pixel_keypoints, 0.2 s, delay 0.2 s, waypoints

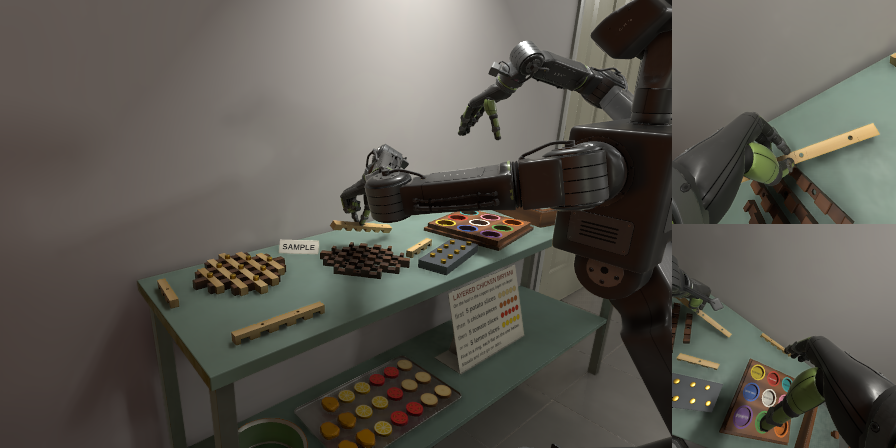R 400 -253 1235, 0 95 32, -60 -26 75, 96, tips 15 -12 123, 21 106 124, 4 106 125, -13 107 122, -28 104 102. L 66 -10 1287, 0 94 34, 73 23 -64, 0, tips 14 -35 123, 17 -55 124, 7 -45 63, -10 -43 56, -22 -41 51. Base. Camera 484, 0 -95 -32

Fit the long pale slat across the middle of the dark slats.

R646297501659367500624361501t500500500 L523439467525501468520500467t502491497i501506498m500501500r500501501l500500500 B500500500
